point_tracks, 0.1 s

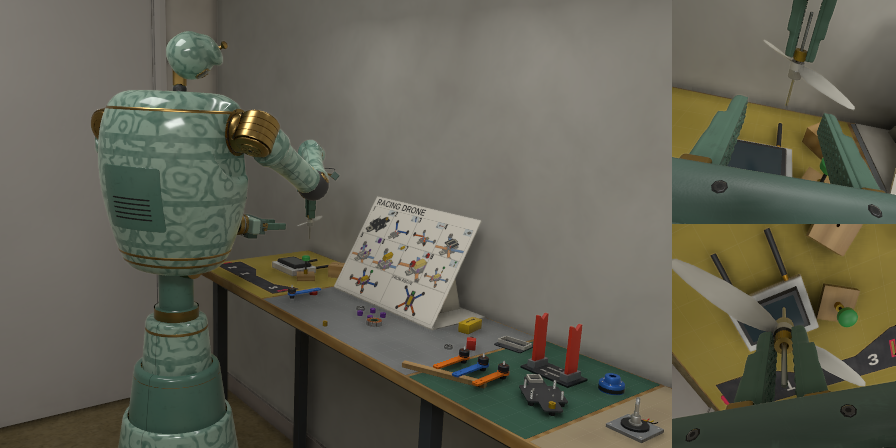R -88 -33 2362, -3 98 20, 44 19 -88, 15. L -198 2 2307, 80 1 59, 58 19 -79, 60. Base. Camera 1483, 3 -98 -20
0: (310.0, 178.5, 2.338)
1: (307.3, 212.5, 2.377)
2: (311.4, 214.3, 2.347)
10: (243.9, 223.2, 2.235)
11: (281.9, 225.8, 2.275)
12: (269.6, 221.3, 2.338)
base: (0.000, 0.000, 0.000)

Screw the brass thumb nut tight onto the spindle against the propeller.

0: (306.9, 178.1, 2.344)
1: (303.8, 212.1, 2.380)
2: (308.7, 213.6, 2.355)
